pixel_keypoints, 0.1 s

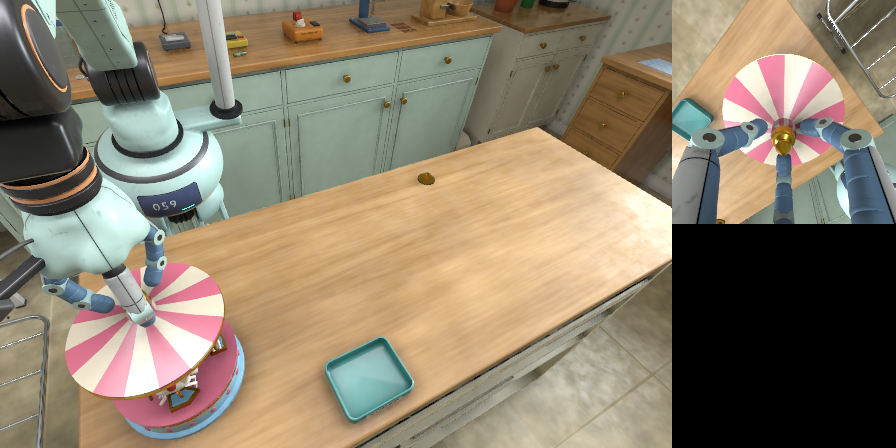R -221 80 384, -4 70 71, -68 -54 50, 41, tips 0 -29 147, 25 14 147, -25 14 147. Base. Camera 548, 3 -70 -71

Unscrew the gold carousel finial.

R245489499308633502288584496t500506500i495497500m505497500 B500500500
